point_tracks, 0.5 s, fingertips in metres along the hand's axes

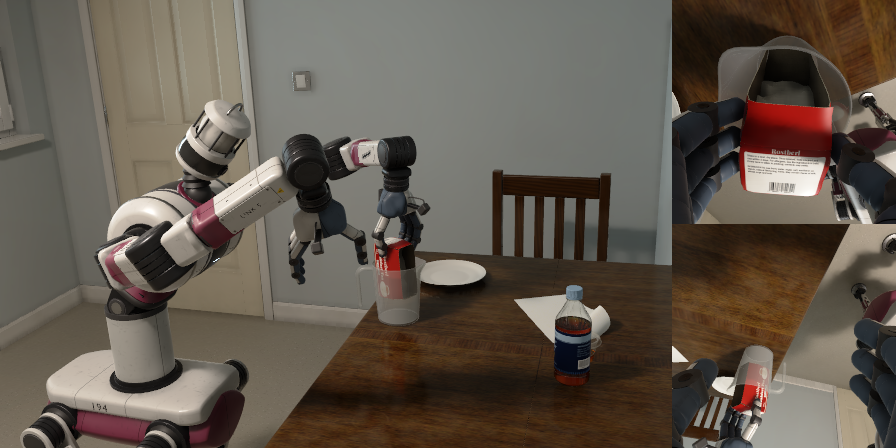R -10 72 1322, 17 74 65, -98 17 6, 99, tips 0 -59 145, 23 58 147, 0 58 147, -23 58 146. L 143 52 1719, 2 93 38, -76 25 -59, 60, tips 0 40 145, 23 -35 146, 0 -37 147, -23 -37 147. Camera 1488, -6 -96 -29
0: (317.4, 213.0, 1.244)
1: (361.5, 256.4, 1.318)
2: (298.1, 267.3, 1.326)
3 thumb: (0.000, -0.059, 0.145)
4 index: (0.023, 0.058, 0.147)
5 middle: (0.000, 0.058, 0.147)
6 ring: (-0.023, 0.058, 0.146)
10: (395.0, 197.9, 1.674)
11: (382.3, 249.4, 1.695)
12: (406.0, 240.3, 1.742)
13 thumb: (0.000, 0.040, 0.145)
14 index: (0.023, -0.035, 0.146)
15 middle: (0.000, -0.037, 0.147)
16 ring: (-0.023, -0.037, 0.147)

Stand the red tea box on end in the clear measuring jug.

0: (317.2, 212.8, 1.244)
1: (361.5, 256.2, 1.318)
2: (297.8, 267.2, 1.326)
3 thumb: (0.000, -0.060, 0.145)
4 index: (0.023, 0.058, 0.146)
5 middle: (0.000, 0.058, 0.146)
10: (394.2, 200.2, 1.677)
11: (383.7, 250.8, 1.702)
12: (402.9, 243.3, 1.742)
13 thumb: (0.000, 0.027, 0.143)
14 index: (0.023, -0.029, 0.145)
15 middle: (0.000, -0.029, 0.146)
16 ring: (-0.023, -0.029, 0.146)
